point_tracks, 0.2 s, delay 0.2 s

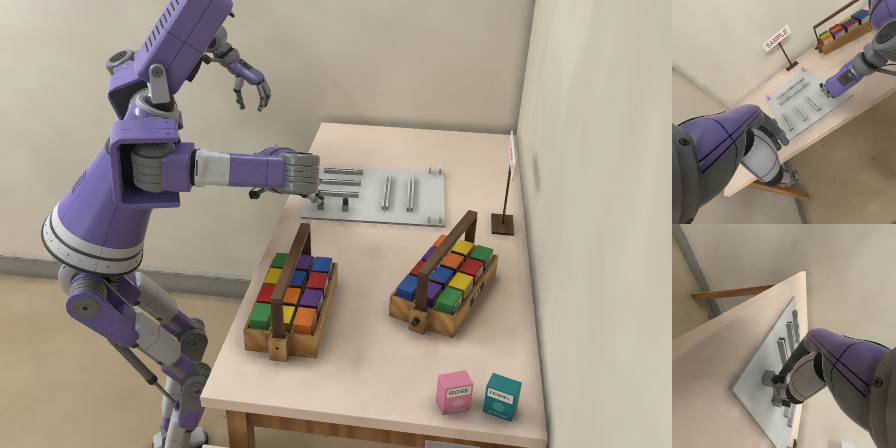R -46 -72 2051, 74 61 28, 12 -52 84, 3, tips 15 33 124, 16 59 126, 6 44 69, -10 40 60. L -251 -351 2158, 0 85 53, -99 -9 15, 38, tips 16 -20 125, 21 -73 126, 4 -73 126, -13 -74 122. Base. Camera 1064, 0 -85 -53
0: (286.3, 170.4, 2.018)
1: (318.0, 199.5, 2.041)
2: (319.1, 195.4, 2.061)
3: (0.015, 0.033, 0.124)
4: (0.016, 0.059, 0.126)
5: (0.006, 0.044, 0.069)
6: (-0.010, 0.040, 0.060)
10: (247.8, 65.6, 2.095)
11: (240.9, 104.0, 2.162)
12: (260.0, 105.3, 2.153)
13: (0.016, -0.020, 0.125)
14: (0.021, -0.073, 0.126)
15: (0.004, -0.073, 0.126)
16: (-0.013, -0.074, 0.122)
base: (0.000, 0.000, 0.000)

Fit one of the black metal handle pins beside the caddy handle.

0: (285.9, 160.8, 2.002)
1: (318.0, 189.9, 2.027)
2: (319.0, 186.5, 2.044)
3: (0.016, 0.041, 0.122)
4: (0.017, 0.052, 0.124)
5: (0.006, 0.044, 0.066)
6: (-0.010, 0.041, 0.058)
13: (0.016, -0.019, 0.125)
14: (0.021, -0.073, 0.125)
15: (0.004, -0.073, 0.125)
